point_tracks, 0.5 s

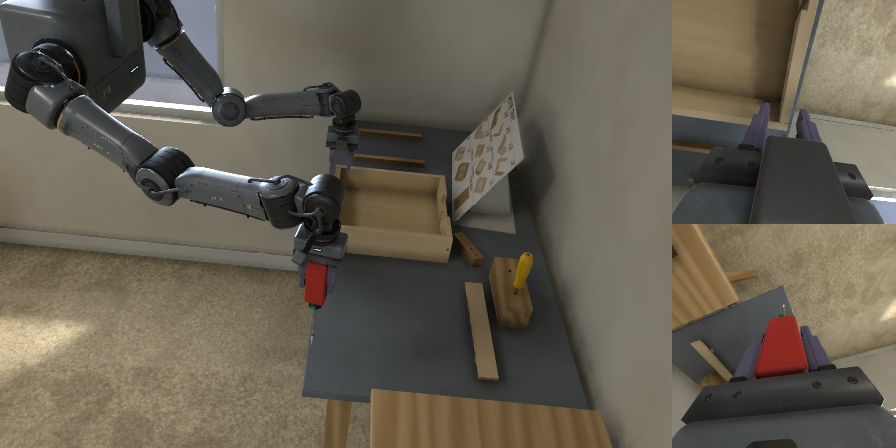R -37 116 1312, -8 77 63, -97 -21 14, 46. L 13 -179 2012, -7 79 61, -99 -10 1, 40. Base. Camera 1192, 8 -79 -61
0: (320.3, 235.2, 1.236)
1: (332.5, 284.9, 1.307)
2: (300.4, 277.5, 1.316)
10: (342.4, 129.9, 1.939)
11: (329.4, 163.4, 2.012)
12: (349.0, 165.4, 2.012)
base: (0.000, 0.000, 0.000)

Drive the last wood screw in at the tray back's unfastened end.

0: (320.4, 234.7, 1.236)
1: (330.2, 284.0, 1.307)
2: (302.9, 277.7, 1.315)
10: (339.7, 145.3, 1.973)
11: (326.6, 177.6, 2.046)
12: (345.9, 179.6, 2.046)
